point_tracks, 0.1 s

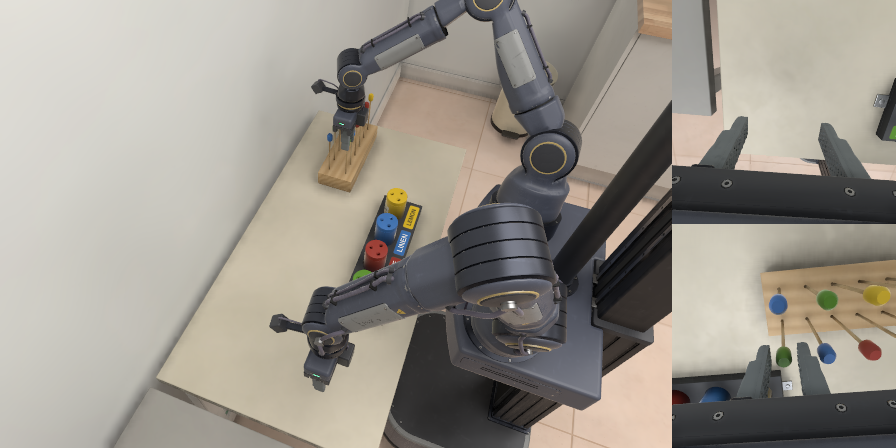R 31 -218 1226, -2 59 81, 35 -75 56, 25. L -16 272 889, -2 59 80, 35 -75 56, 70. Base. Camera 1023, 2 -60 -80
0: (348.7, 104.2, 1.129)
1: (343.7, 146.1, 1.213)
2: (349.5, 135.0, 1.239)
10: (326.9, 340.8, 0.793)
11: (334.7, 344.2, 0.914)
12: (317.8, 387.6, 0.864)
base: (0.000, 0.000, 0.000)

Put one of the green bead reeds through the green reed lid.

0: (348.8, 104.2, 1.129)
1: (344.5, 144.5, 1.217)
2: (348.7, 136.6, 1.235)
10: (327.0, 340.7, 0.793)
11: (334.7, 344.2, 0.915)
12: (317.8, 387.6, 0.864)
